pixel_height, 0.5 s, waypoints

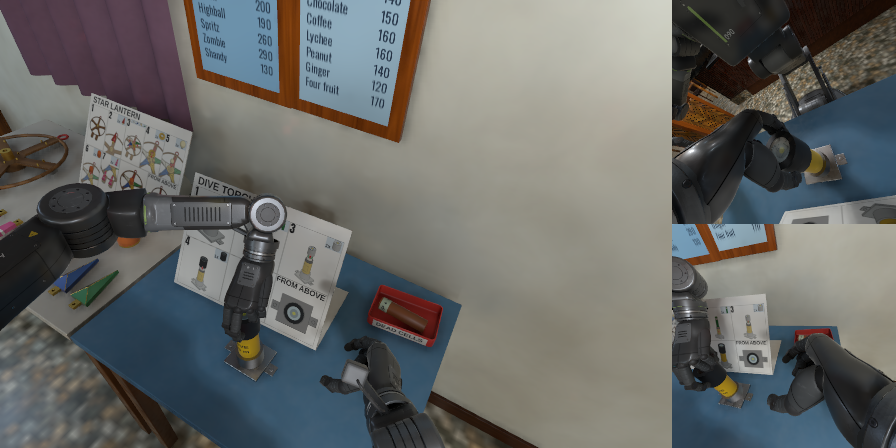R 49 587 306, -59 71 40, 56 0 83, 36, tips 15 11 124, 15 82 126, 7 43 74, -10 40 66, -21 40 59. L -134 656 431, 0 100 0, 25 0 97, 59, tips 16 -9 125, 24 -83 126, 6 -84 125, -10 -43 56, -22 -42 51. Base. Camera 819, 5 67 74, 100 -7 0

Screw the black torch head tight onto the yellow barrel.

R339362232500500500500t500499500i500500500m500500500l500500500 L243316164501369500501t499500500i500500500m500499500r501504509l501502508 B500500500
